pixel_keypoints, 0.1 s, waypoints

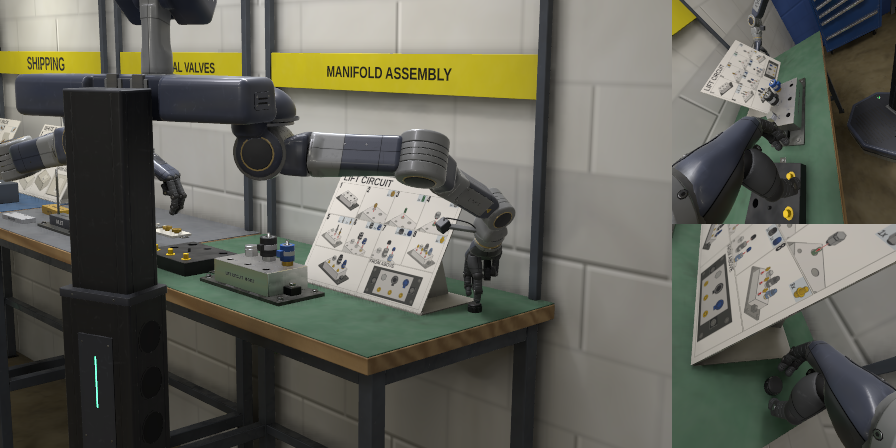R 306 153 2084, 0 98 18, -2 -18 98, 42, tips 15 18 124, 24 75 125, 7 75 125, -10 40 66, -22 39 59. L -434 -39 2360, 0 98 18, -94 -6 34, 50, tips 15 -14 125, 24 -79 125, 7 -79 125, -10 -40 66, -22 -39 60. Base. Camera 571, 0 -98 -18

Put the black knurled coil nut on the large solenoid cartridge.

R638528504639613502634601505t500500500i500500500m500500500r500500500l500500500 L325404500313474500340476500t500500500r500500500l500500500 B500500500
